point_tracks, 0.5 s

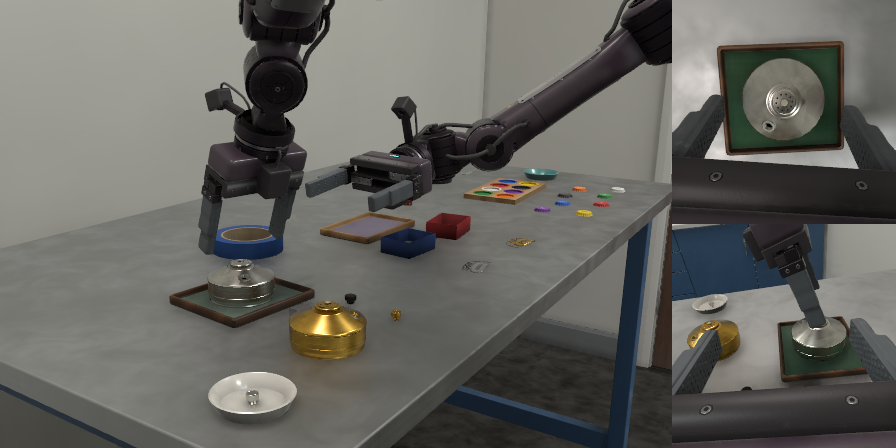R 11 -39 976, -69 32 -65, -72 -18 67, 104. L -115 13 914, -23 84 49, 75 -17 64, 94. Camera 1184, 0 -97 -25
0: (400.5, 169.1, 1.055)
1: (378.7, 201.4, 0.935)
2: (310.7, 186.7, 1.018)
10: (259.6, 146.8, 0.856)
11: (278.8, 225.6, 0.951)
12: (202.7, 242.0, 0.878)

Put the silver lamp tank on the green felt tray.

0: (400.6, 169.2, 1.054)
1: (378.8, 201.4, 0.935)
2: (310.7, 186.7, 1.018)
10: (264.0, 96.7, 0.835)
11: (283.4, 182.6, 0.929)
12: (205.7, 195.6, 0.856)
